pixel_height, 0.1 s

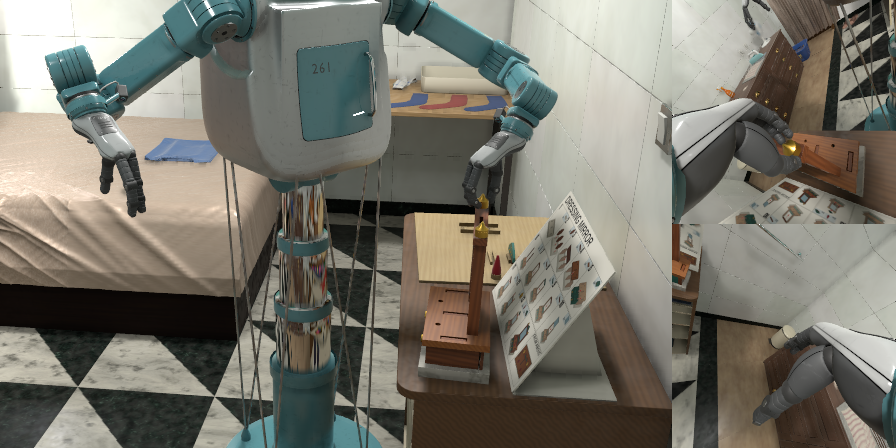R -349 437 1188, 0 100 1, 65 1 -76, 96, tips 15 -12 123, 21 106 124, 4 106 125. L 301 525 1443, -2 100 -2, 80 2 60, 30, tips 15 -24 125, 24 -69 126, 7 -69 125. Base. Camera 832, 1 38 93, 100 -1 0

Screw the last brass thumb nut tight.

R120196395t500500500i500500500 L482197308499463501501t500500500m500500500 B500500500
